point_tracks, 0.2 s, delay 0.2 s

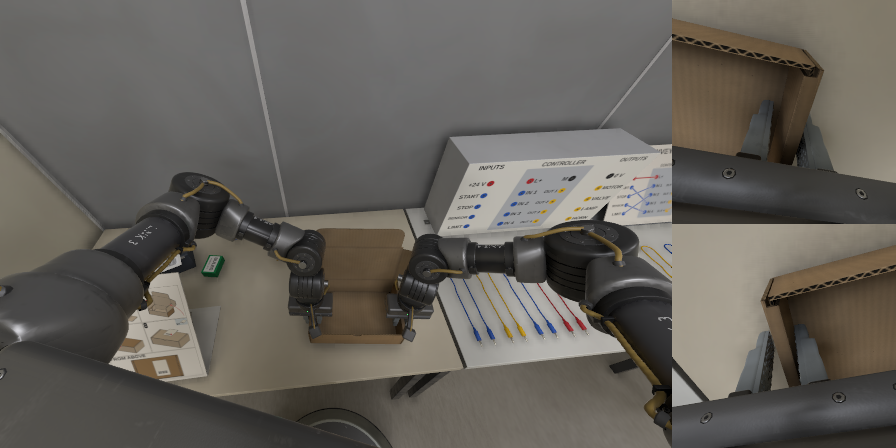R 183 274 727, 0 67 74, -100 -2 2, 22. L -64 271 738, 0 67 74, -100 -2 2, 22. Base. Camera 1543, 0 -67 -74
0: (409.1, 301.2, 0.638)
1: (407.4, 320.3, 0.727)
2: (392.5, 319.9, 0.728)
10: (309.5, 298.8, 0.649)
11: (305.2, 317.6, 0.739)
12: (319.9, 318.0, 0.738)
base: (0.000, 0.000, 0.000)

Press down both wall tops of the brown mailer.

0: (410.3, 296.8, 0.622)
1: (408.4, 317.0, 0.710)
2: (393.2, 316.6, 0.711)
10: (309.0, 294.3, 0.631)
11: (304.8, 314.1, 0.721)
12: (319.8, 314.5, 0.720)
